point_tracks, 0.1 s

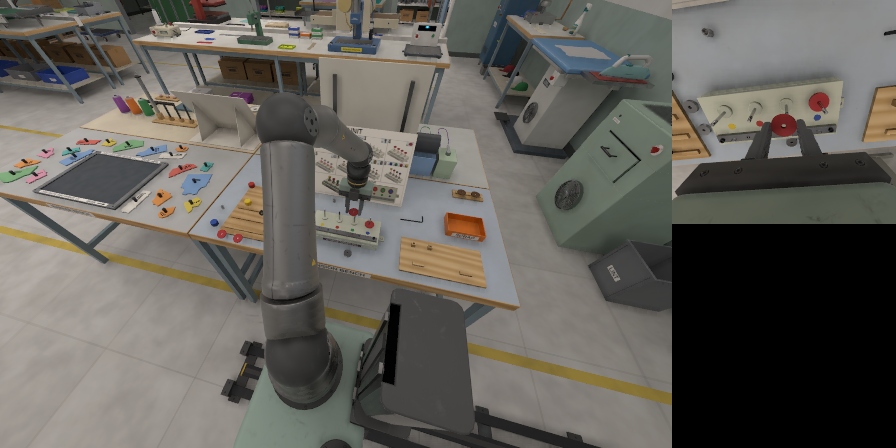R 66 -50 856, -4 73 68, 96 21 -17, 36. Base. Camera 736, 0 -64 -77
0: (355.9, 182.1, 0.775)
1: (345.4, 208.1, 0.861)
2: (360.1, 211.1, 0.852)
base: (0.000, 0.000, 0.000)

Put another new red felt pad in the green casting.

0: (357.2, 183.5, 0.783)
1: (347.8, 209.5, 0.868)
2: (360.2, 212.1, 0.860)
